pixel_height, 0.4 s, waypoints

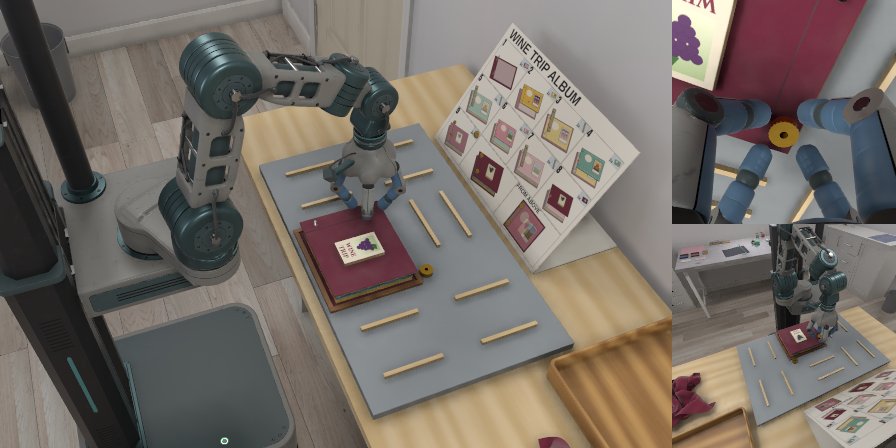R 56 1033 989, 0 100 0, 4 0 100, 37, tips 0 -28 157, 28 0 158, 0 28 157, -28 0 158. Base. Camera 1111, 0 74 67, 100 0 0

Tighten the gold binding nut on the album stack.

R366201077500396499501t500500500i500500499m500500500r500500499 B500500500
